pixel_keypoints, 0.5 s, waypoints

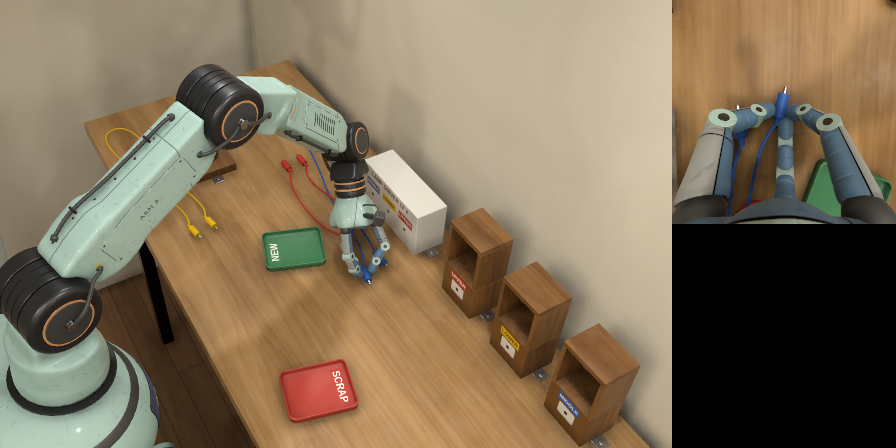R 48 87 1533, 13 96 25, -99 13 2, 9, tips 0 -20 146, 9 5 147, -4 5 142. Base. Camera 1155, -1 -71 -71

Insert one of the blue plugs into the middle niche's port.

R517482502539567502509573502t500535476i460477456m529480468 B500500500
